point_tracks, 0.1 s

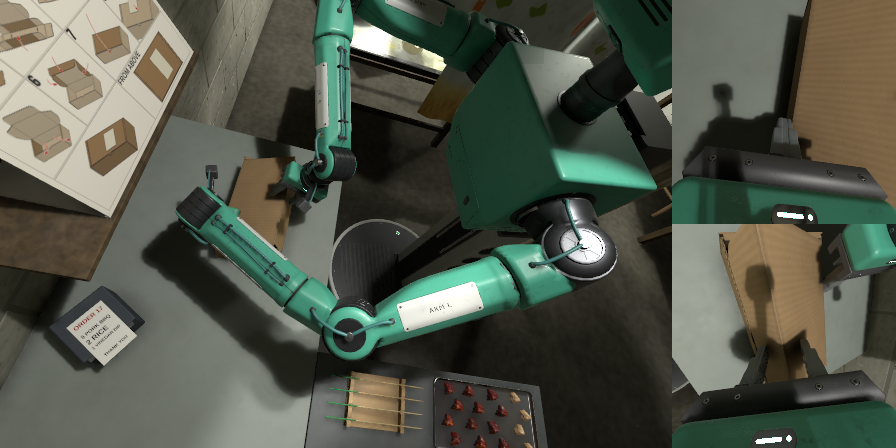R -136 -73 829, -64 26 72, -76 -38 -53, 47. L -302 -19 835, -17 5 98, 96 23 15, 0. Base. Camera 876, 23 -41 -88
0: (309.6, 178.4, 0.742)
1: (293.5, 200.5, 0.847)
2: (271.8, 189.4, 0.811)
10: (210.3, 212.1, 0.717)
11: (224.2, 216.8, 0.837)
12: (216.4, 215.0, 0.834)
base: (0.000, 0.000, 0.000)

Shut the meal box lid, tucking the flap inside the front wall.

0: (312.5, 182.2, 0.755)
1: (292.7, 202.2, 0.856)
2: (272.6, 190.5, 0.817)
10: (211.7, 212.5, 0.723)
11: (225.8, 217.2, 0.843)
12: (218.2, 215.4, 0.840)
